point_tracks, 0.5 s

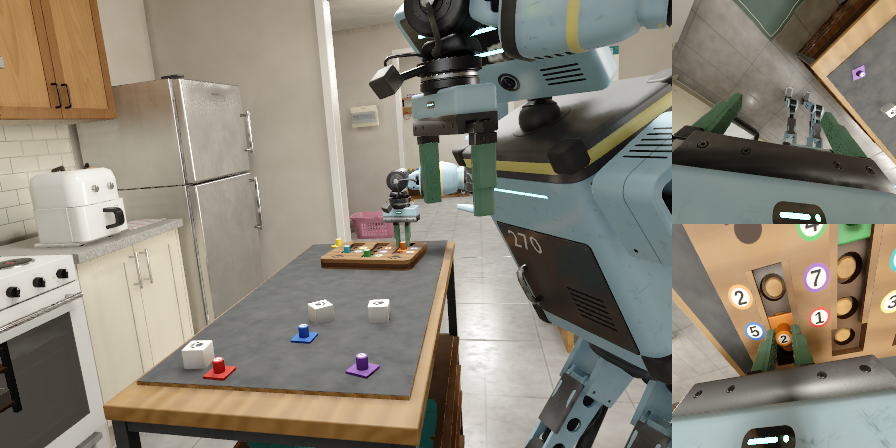R 220 62 1626, 9 98 19, -91 1 42, 21. L 137 -30 570, 10 98 18, -26 -15 95, 110. Base. Camera 1275, -10 -98 -18
0: (399.6, 206.0, 1.603)
1: (408.2, 242.2, 1.618)
2: (396.2, 242.1, 1.635)
10: (448.9, 89.5, 0.548)
11: (429.8, 191.8, 0.632)
12: (485.6, 203.6, 0.508)
base: (0.000, 0.000, 0.000)

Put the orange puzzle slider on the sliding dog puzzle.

0: (394.4, 209.0, 1.555)
1: (402.4, 246.3, 1.570)
2: (391.9, 246.2, 1.585)
10: (448.8, 89.3, 0.548)
11: (429.7, 191.6, 0.632)
12: (485.4, 203.3, 0.508)
